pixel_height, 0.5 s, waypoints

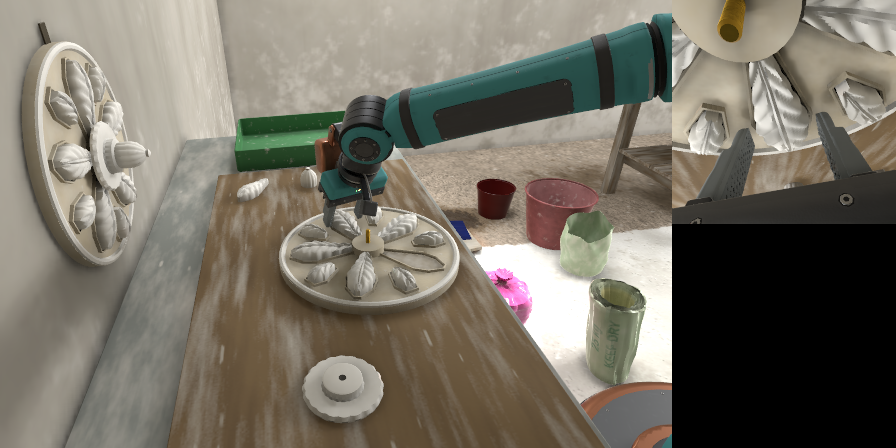R -1 439 787, -19 89 40, -90 0 -44, 57. Camera 488, -2 50 86, 100 4 0

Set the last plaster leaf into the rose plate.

R316183097503525501506
